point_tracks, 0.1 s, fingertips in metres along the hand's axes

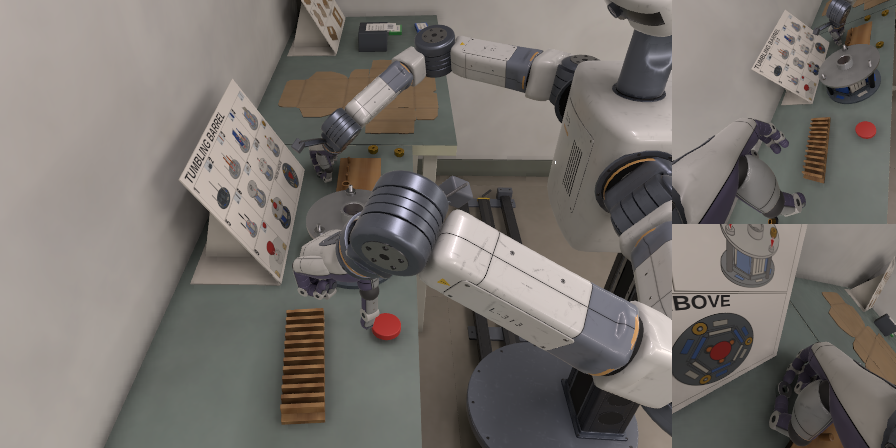R -37 -125 1377, 4 76 65, -42 -58 70, 8, tips 17 30 106, 18 62 108, 7 44 69, -10 40 61, -22 40 55. L 11 95 650, 6 77 63, 64 46 -62, 63, tips 15 -8 124, 23 -86 126, 6 -85 126, -10 -41 66, -22 -39 59. Base. Camera 771, -5 -77 -63
0: (318.2, 136.4, 1.299)
1: (323.0, 178.4, 1.367)
2: (318.8, 172.9, 1.387)
3 thumb: (0.017, 0.030, 0.106)
4 index: (0.018, 0.062, 0.108)
5 middle: (0.007, 0.044, 0.069)
6 ring: (-0.010, 0.040, 0.061)
7 little: (-0.022, 0.040, 0.055)
10: (339.2, 225.6, 0.574)
11: (366.7, 318.6, 0.624)
12: (323.4, 281.9, 0.675)
13 thumb: (0.015, -0.008, 0.124)
14 index: (0.023, -0.086, 0.126)
15 middle: (0.006, -0.085, 0.126)
16 ring: (-0.010, -0.041, 0.066)
17 little: (-0.022, -0.039, 0.059)
base: (0.000, 0.000, 0.000)

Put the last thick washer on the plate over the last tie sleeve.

0: (317.8, 132.1, 1.291)
1: (322.5, 174.2, 1.361)
2: (318.8, 169.4, 1.378)
3 thumb: (0.017, 0.032, 0.105)
4 index: (0.018, 0.058, 0.106)
5 middle: (0.007, 0.044, 0.067)
6 ring: (-0.010, 0.040, 0.059)
7 little: (-0.021, 0.041, 0.054)
10: (339.1, 225.5, 0.574)
11: (366.6, 318.6, 0.624)
12: (323.2, 281.8, 0.675)
13 thumb: (0.015, -0.007, 0.124)
15 middle: (0.006, -0.086, 0.126)
17 little: (-0.021, -0.039, 0.059)
